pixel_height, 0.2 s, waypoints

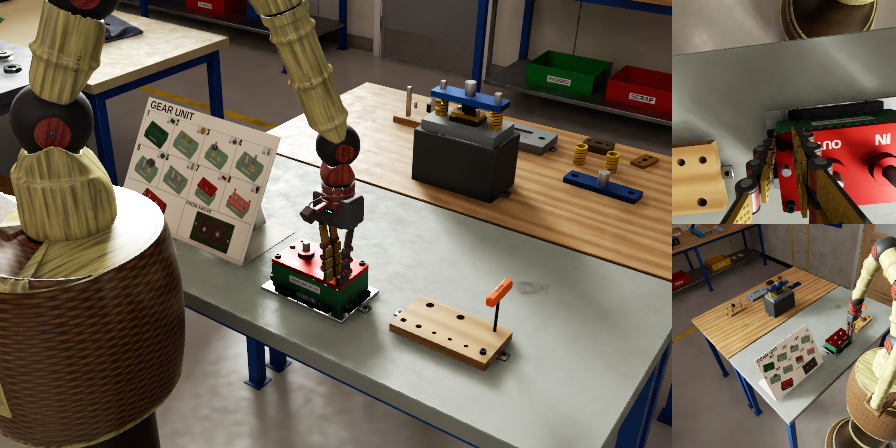R 6 880 1339, 1 100 0, -76 1 65, 19. Base. Camera 981, 0 50 87, 100 0 0

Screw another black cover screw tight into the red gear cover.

R338271101500437500501 B500500500
